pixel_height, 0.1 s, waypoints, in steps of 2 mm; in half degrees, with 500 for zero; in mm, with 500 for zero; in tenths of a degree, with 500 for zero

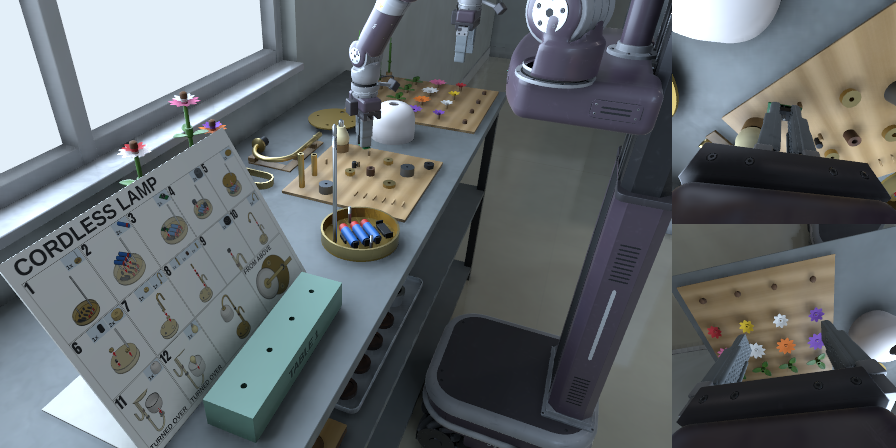R 370 433 1563, 0 100 0, -42 0 -91, 94. L 72 578 1280, 0 100 0, 36 0 -93, 14. Base. Camera 1421, 0 55 84, 100 0 0

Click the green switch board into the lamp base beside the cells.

R463052494500500500500 L367148430499501500493 B501499500
